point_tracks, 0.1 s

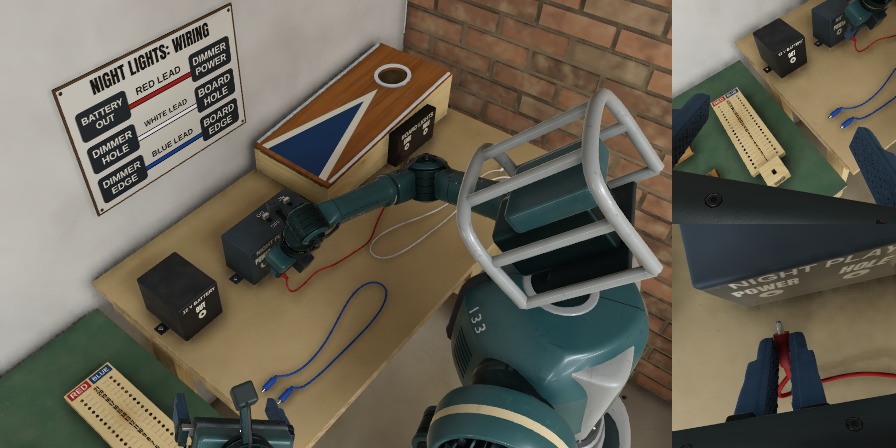R -117 94 1355, -31 45 83, 64 -55 54, 11. L -142 238 842, -32 -22 92, 92 15 36, 110. Base. Camera 1088, 0 -70 -71
0: (293.9, 243.3, 1.255)
1: (274.0, 272.1, 1.347)
2: (284.1, 263.6, 1.363)
10: (243.3, 456.6, 0.731)
11: (273.7, 408.1, 0.865)
12: (175.4, 403.0, 0.819)
base: (0.000, 0.000, 0.000)

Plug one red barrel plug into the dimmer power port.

0: (294.7, 248.2, 1.264)
1: (276.6, 275.1, 1.358)
2: (283.2, 269.4, 1.369)
